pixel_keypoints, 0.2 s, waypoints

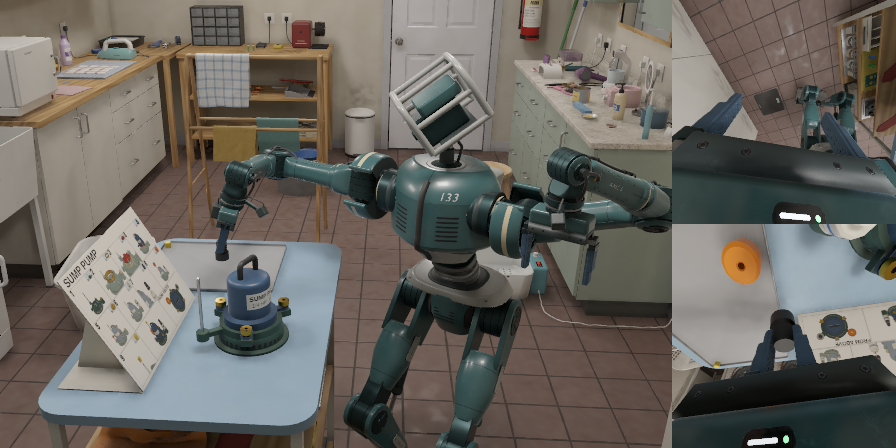R -306 57 1869, -28 88 38, 1 39 -92, 24. L 424 88 1354, 0 92 39, -80 -23 55, 110. Base. Camera 924, 0 -92 -39

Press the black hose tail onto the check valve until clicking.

R409469481399527475398532487 L724480501685553500750580500 B501500500
